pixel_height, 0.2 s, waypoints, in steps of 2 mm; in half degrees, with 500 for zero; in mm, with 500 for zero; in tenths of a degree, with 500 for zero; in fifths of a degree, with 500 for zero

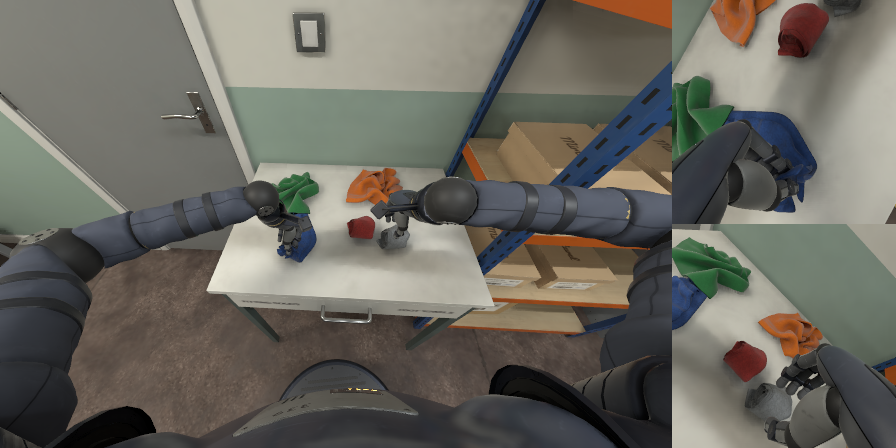R 145 444 342, 0 100 0, -14 0 99, 35, tips 15 22 124, 21 72 125, 4 71 125, -13 72 122, -27 74 109. L -129 552 340, -18 93 -33, -46 -37 -81, 0, tips 15 -37 125, 21 -52 126, 2 -48 125, -12 -46 122, -28 -49 110. Base. Head -5 52. Camera 1407, 0 79 62, 100 0 0

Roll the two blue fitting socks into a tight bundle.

R393225481500500500501t500500500i500501500r500500500l500499500 L293243428489499506500t505460479i498524489m503509495r500499500l500499500 B500500500 E500500
